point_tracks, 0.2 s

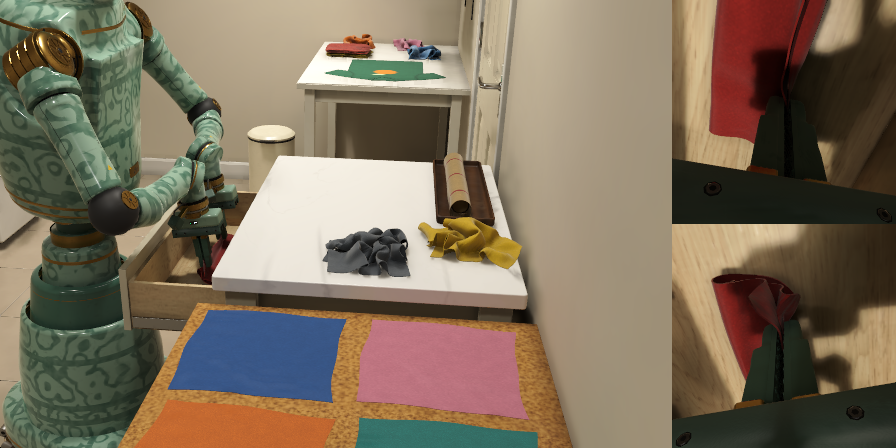R -301 86 1765, 13 92 37, -99 9 14, 3. L -288 25 1921, 14 91 38, -99 9 15, 3. Base. Camera 1461, 2 -92 -38
0: (194.3, 212.2, 1.721)
1: (209.5, 259.9, 1.764)
2: (199.9, 260.7, 1.767)
10: (210.8, 188.4, 1.875)
11: (216.0, 233.3, 1.922)
12: (224.8, 232.5, 1.919)
base: (0.000, 0.000, 0.000)

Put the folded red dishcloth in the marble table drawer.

0: (194.3, 213.1, 1.721)
1: (206.6, 261.1, 1.765)
2: (198.2, 261.4, 1.767)
10: (210.8, 188.9, 1.876)
11: (214.5, 233.7, 1.924)
12: (222.2, 233.4, 1.921)
